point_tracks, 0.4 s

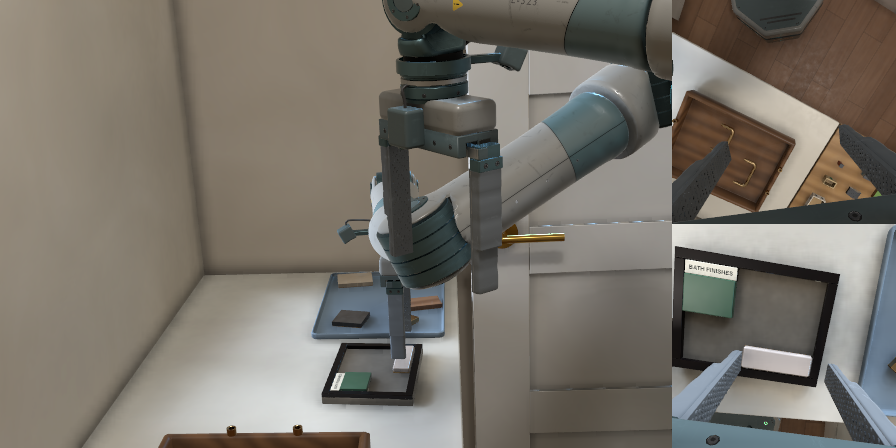R 113 195 1561, 7 95 30, 16 -31 94, 98. L 104 36 905, 7 95 29, 50 22 -83, 128. Base. Camera 706, -7 -95 -29
0: (397.3, 271.3, 1.525)
1: (397.1, 351.6, 1.505)
2: (403.6, 322.5, 1.616)
10: (435.1, 141.3, 0.870)
11: (486.9, 279.4, 0.844)
12: (397.6, 241.3, 0.967)
base: (0.000, 0.000, 0.000)

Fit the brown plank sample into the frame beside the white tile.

0: (402.9, 246.8, 1.599)
1: (405.9, 318.9, 1.594)
2: (405.7, 301.0, 1.673)
10: (434.9, 141.2, 0.871)
11: (486.6, 279.2, 0.844)
12: (397.4, 241.1, 0.968)
